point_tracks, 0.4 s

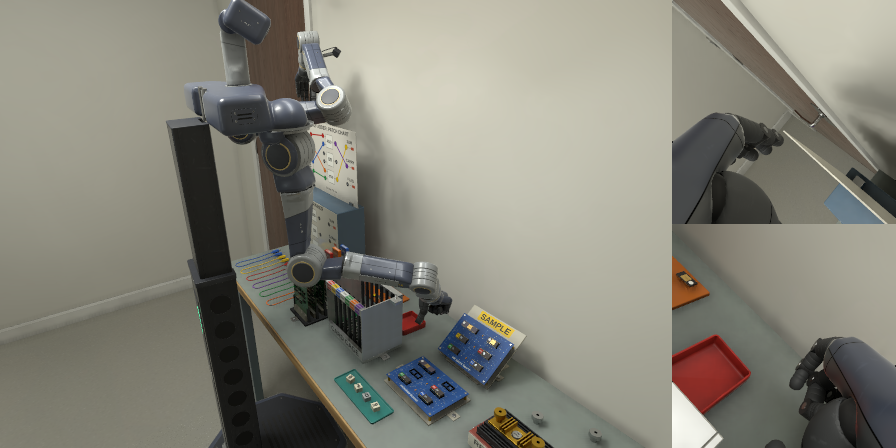R 266 274 1258, -8 87 48, 64 -33 69, 30, tips 16 16 107, 16 78 107, 6 44 74, -10 40 66, -21 39 60. L -91 -463 1615, 5 92 39, 19 38 -91, 96, tips 15 12 123, 21 -106 124, 4 -106 125, -13 -107 122, -28 -104 102. Base. Camera 846, -5 -92 -39
0: (433.0, 283.3, 1.200)
1: (421.1, 320.1, 1.241)
2: (429.5, 312.0, 1.275)
3: (0.016, 0.016, 0.107)
4: (0.016, 0.078, 0.107)
5: (0.006, 0.044, 0.074)
6: (-0.010, 0.040, 0.066)
7: (-0.021, 0.039, 0.060)
10: (308.8, 66.7, 1.568)
11: (313.2, 102.3, 1.563)
12: (308.9, 98.7, 1.668)
13: (0.015, 0.012, 0.123)
14: (0.021, -0.106, 0.124)
15: (0.004, -0.106, 0.125)
16: (-0.013, -0.107, 0.122)
17: (-0.028, -0.104, 0.102)
base: (0.000, 0.000, 0.000)

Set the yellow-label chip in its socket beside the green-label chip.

0: (425.9, 274.8, 1.245)
1: (417.5, 312.6, 1.277)
2: (421.2, 303.5, 1.319)
3: (0.016, 0.015, 0.107)
7: (-0.021, 0.039, 0.059)
